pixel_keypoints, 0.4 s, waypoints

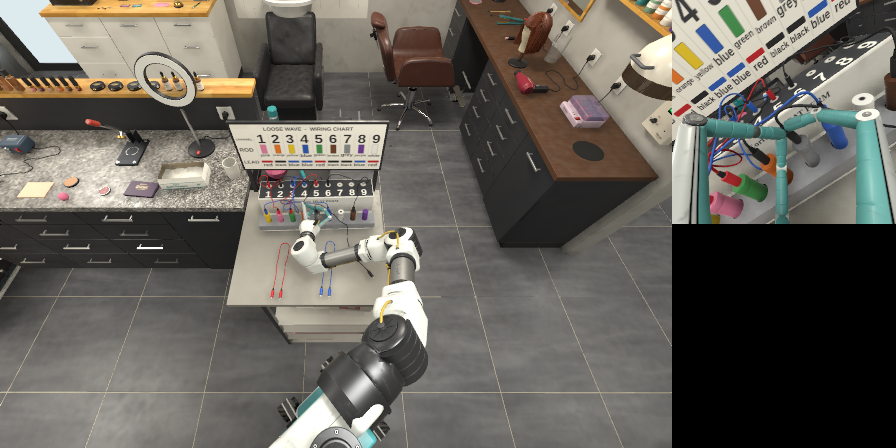R -93 -82 1280, 8 -64 77, 44 71 55, 3, tips 0 -4 167, 14 -1 168, -7 0 166. Base. Head -42 57. Camera 2045, 0 -54 -84

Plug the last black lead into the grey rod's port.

R475498503477467501481477506t500517491i478496487m515495490 B500500500 E500500
